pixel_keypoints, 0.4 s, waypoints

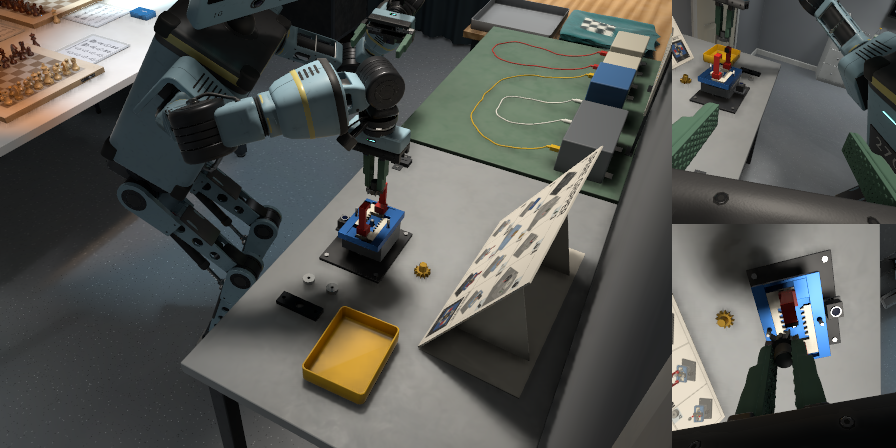R 76 -82 1113, 1 75 66, -87 -32 38, 15. L 100 -439 1428, -44 73 -52, -90 -32 30, 110. Base. Camera 870, 0 -75 -66

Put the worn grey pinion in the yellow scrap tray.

R521444433541537410532535409 L558195500 B500500500
